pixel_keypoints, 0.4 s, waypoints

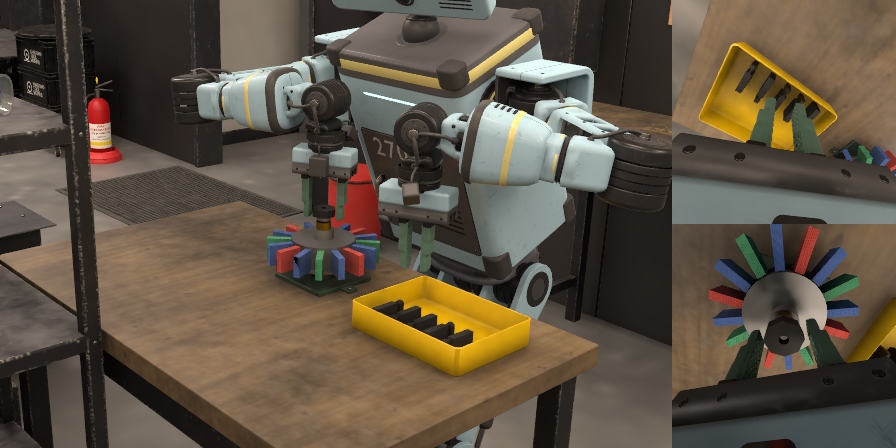R -22 -24 1769, -3 94 33, 95 12 -28, 52. L 122 57 1467, -2 95 32, -90 -16 41, 21. Base. Camera 682, 2 -95 -32

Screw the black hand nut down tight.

R488386500471484484503475516 L581442500
